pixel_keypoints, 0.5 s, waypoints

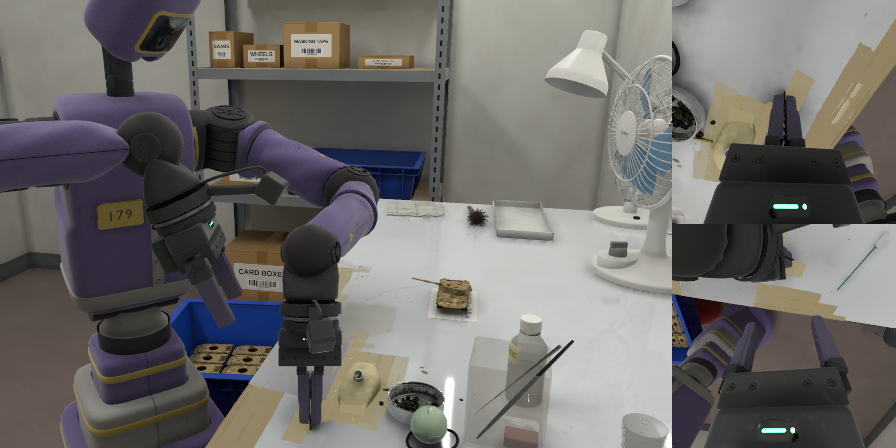R -115 81 619, 38 89 27, 4 28 -96, 60. L -29 210 652, 0 100 -6, -100 0 -2, 1. Camera 397, 0 -96 -28

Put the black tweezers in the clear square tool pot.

R341460500 L473585490462747489485746489
